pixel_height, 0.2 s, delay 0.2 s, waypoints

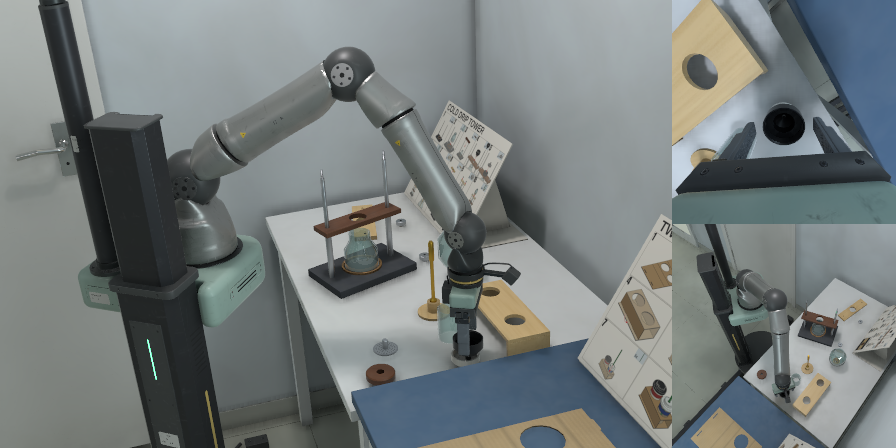R 178 891 1386, 0 100 0, -29 0 -96, 82. Base. Camera 954, -4 41 91, 100 9 0

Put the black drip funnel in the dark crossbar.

R467337057500499500500 B500500500
